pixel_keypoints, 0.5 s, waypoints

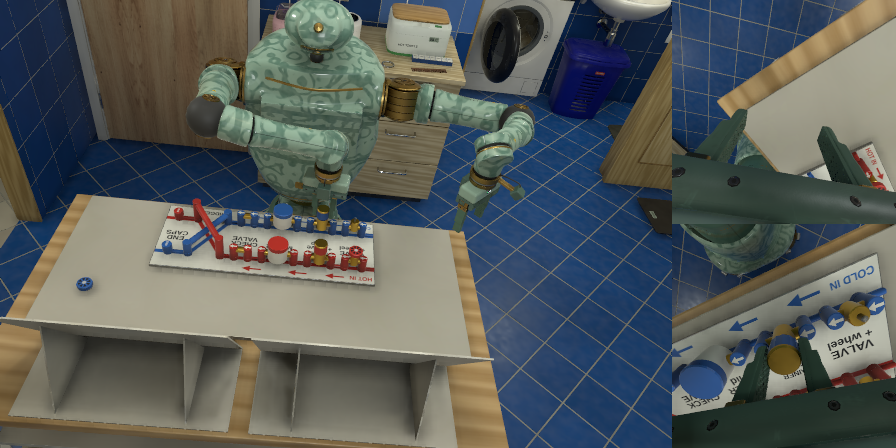R -33 -33 1419, -10 72 69, 97 21 -8, 32. L 329 -12 1341, -10 72 68, -73 42 -55, 79. Base. Camera 1045, 11 -72 -68

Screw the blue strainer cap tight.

R491427500485472509489488490 L644436500 B500500500
